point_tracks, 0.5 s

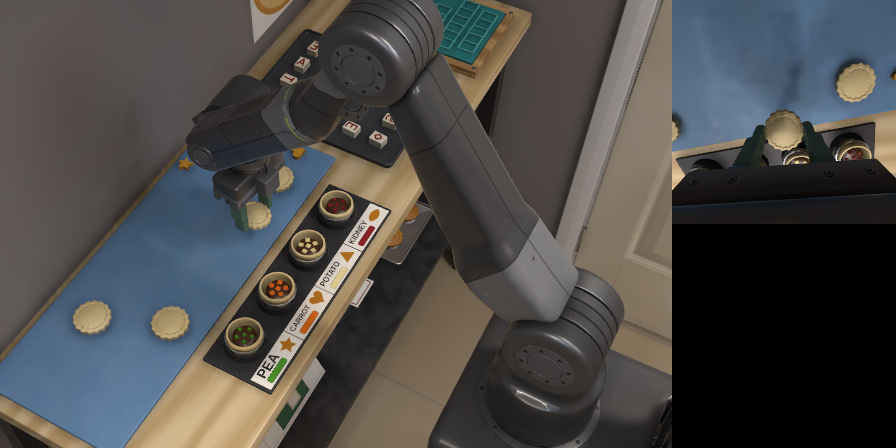R -127 -19 1471, 0 61 80, 58 -65 49, 47. Base. Camera 1226, 0 -61 -79
0: (246.9, 159.2, 1.376)
1: (238.8, 224.6, 1.455)
2: (266.1, 196.8, 1.488)
base: (0.000, 0.000, 0.000)

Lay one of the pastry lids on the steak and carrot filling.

0: (266.2, 213.1, 1.320)
1: (257.1, 278.0, 1.399)
2: (284.5, 248.4, 1.431)
